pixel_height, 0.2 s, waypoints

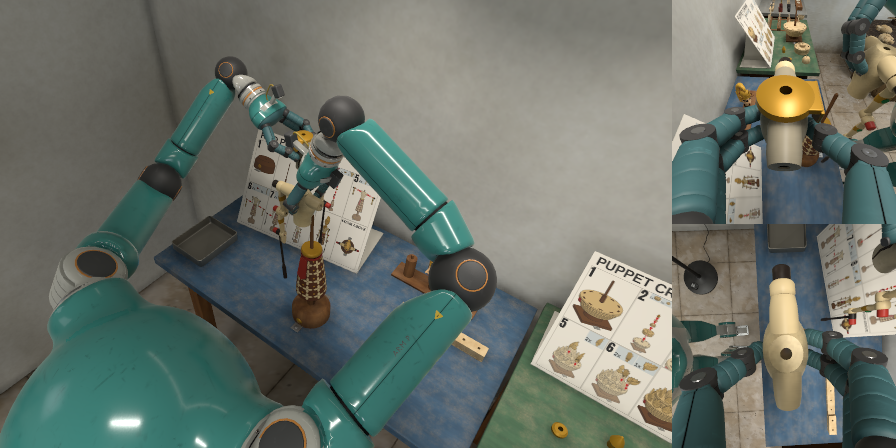R -40 579 675, -28 93 25, 59 -4 81, 33, tips 0 -26 145, 12 25 146, -12 25 146. L -52 580 852, 70 50 -52, -60 1 -80, 34, tips 0 26 145, 12 -26 146, -12 -24 146. Base. Camera 991, 3 69 73, 100 -4 0

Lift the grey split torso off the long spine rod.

R309194411500501501485t500515495i500487496m500488497 L295146412500499500485t500484495i500512497m500511496 B500500500
